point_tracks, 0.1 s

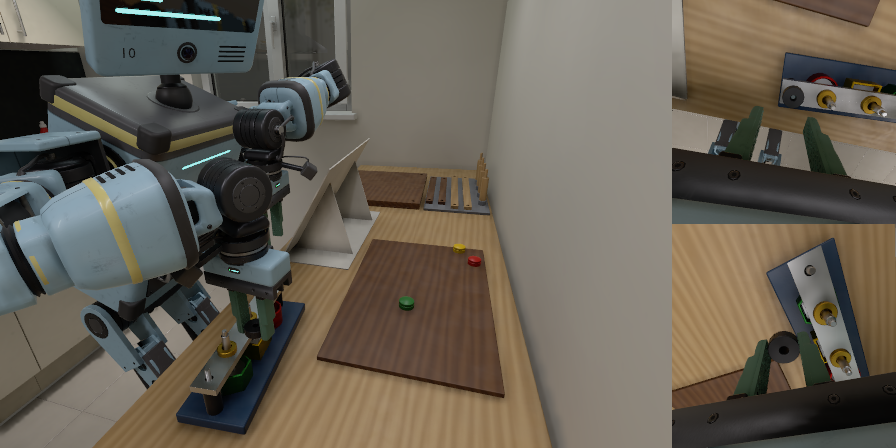R -117 148 523, 3 92 40, -91 -14 39, 30. L -129 23 720, 3 92 40, -29 39 -88, 45. Base. Camera 478, -3 -92 -39
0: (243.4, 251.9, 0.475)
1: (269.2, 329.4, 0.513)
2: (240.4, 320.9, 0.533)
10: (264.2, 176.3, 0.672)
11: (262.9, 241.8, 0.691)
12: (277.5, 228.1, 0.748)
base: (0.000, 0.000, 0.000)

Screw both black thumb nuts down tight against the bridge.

0: (202.2, 260.7, 0.452)
1: (230.7, 340.0, 0.493)
2: (204.3, 332.4, 0.508)
10: (264.5, 195.5, 0.676)
11: (263.3, 260.2, 0.694)
12: (277.8, 245.3, 0.751)
